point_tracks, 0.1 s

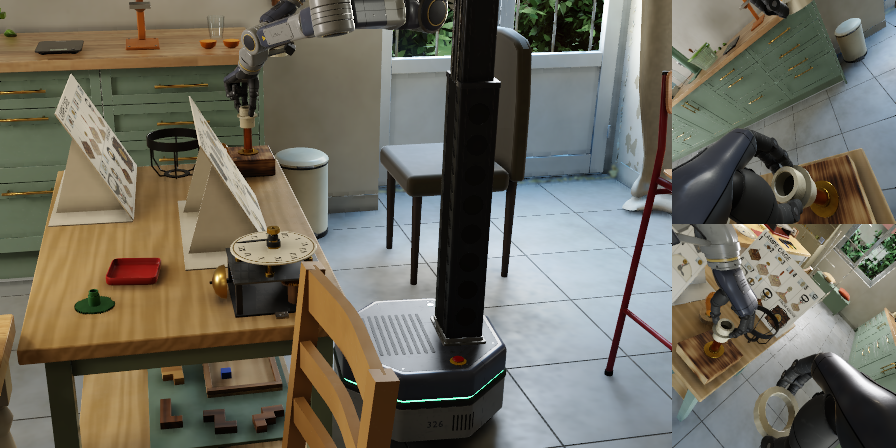R -169 -492 2583, -1 93 37, -89 16 -43, 53, tips 15 10 124, 24 78 125, 6 78 125, -10 43 56, -22 42 50. L -237 -304 2436, -1 93 36, 51 31 -80, 32, tips 16 -23 124, 24 -71 125, 6 -70 124, -10 -42 56, -22 -42 51. Base. Camera 1576, 1 -93 -36
0: (274.5, 5.5, 2.539)
1: (286.8, 47.8, 2.599)
2: (263.2, 49.8, 2.567)
3: (0.015, 0.010, 0.124)
4: (0.024, 0.078, 0.125)
5: (0.006, 0.078, 0.125)
6: (-0.010, 0.043, 0.056)
7: (-0.022, 0.042, 0.050)
10: (244.7, 63.8, 2.393)
11: (250.2, 110.8, 2.415)
12: (241.7, 106.6, 2.457)
13: (0.016, -0.023, 0.124)
14: (0.024, -0.071, 0.125)
15: (0.006, -0.070, 0.124)
16: (-0.010, -0.042, 0.056)
17: (-0.022, -0.042, 0.051)
base: (0.000, 0.000, 0.000)

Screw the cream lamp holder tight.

0: (274.2, 5.6, 2.539)
1: (284.2, 48.0, 2.596)
2: (265.4, 49.7, 2.571)
3: (0.017, 0.034, 0.120)
4: (0.022, 0.067, 0.123)
5: (0.006, 0.067, 0.123)
6: (-0.011, 0.043, 0.056)
7: (-0.021, 0.041, 0.051)
10: (244.4, 65.0, 2.394)
11: (246.5, 111.5, 2.420)
12: (244.6, 108.2, 2.454)
13: (0.017, -0.049, 0.116)
14: (0.022, -0.058, 0.122)
15: (0.006, -0.060, 0.121)
17: (-0.021, -0.042, 0.051)
